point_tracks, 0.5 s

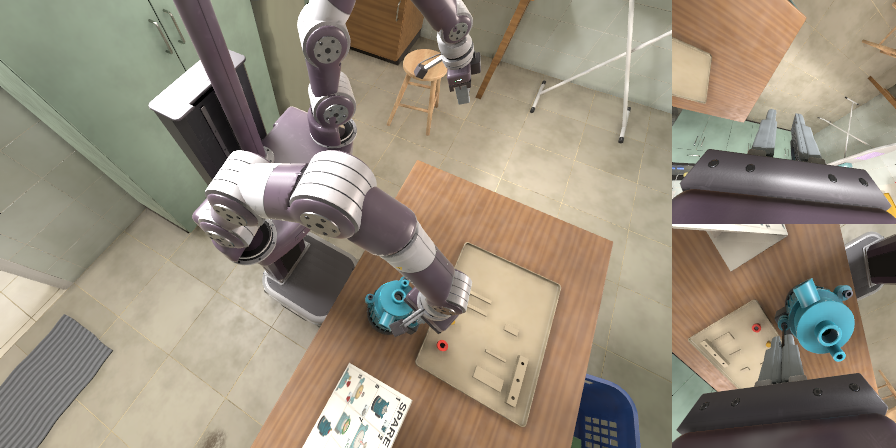R 196 213 705, 4 45 89, -67 -65 35, 5. L 344 -349 815, 46 32 83, 13 -95 29, 24. Base. Camera 1004, -3 -45 -89
0: (432.0, 303.3, 0.598)
1: (423.5, 318.4, 0.701)
2: (415.1, 310.3, 0.710)
10: (457.4, 59.0, 0.715)
11: (462.9, 86.6, 0.821)
12: (462.7, 100.0, 0.809)
base: (0.000, 0.000, 0.000)

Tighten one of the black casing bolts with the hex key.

0: (431.8, 302.8, 0.601)
1: (417.3, 317.7, 0.704)
2: (420.2, 309.8, 0.712)
10: (457.5, 59.0, 0.715)
11: (463.0, 86.6, 0.821)
12: (462.8, 100.0, 0.809)
base: (0.000, 0.000, 0.001)
